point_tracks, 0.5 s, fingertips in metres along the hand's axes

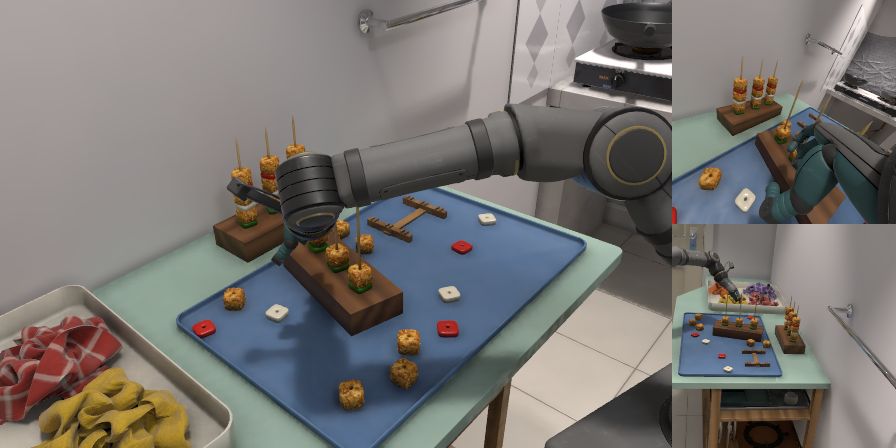R -61 33 832, -37 67 64, 44 -48 76, 30, tips 13 10 91, 13 68 91, 5 37 62. Base. Camera 578, -5 -86 -51
0: (321.6, 184.4, 0.756)
1: (280.8, 256.7, 0.814)
2: (298.8, 238.1, 0.851)
3 thumb: (0.013, 0.010, 0.091)
4 index: (0.013, 0.068, 0.091)
5 middle: (0.005, 0.037, 0.062)
base: (0.000, 0.000, 0.000)

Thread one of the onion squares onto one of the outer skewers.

0: (309.8, 248.8, 0.798)
1: (271.7, 309.3, 0.862)
2: (292.9, 290.7, 0.897)
3 thumb: (0.013, 0.010, 0.090)
4 index: (0.013, 0.069, 0.091)
5 middle: (0.005, 0.037, 0.063)
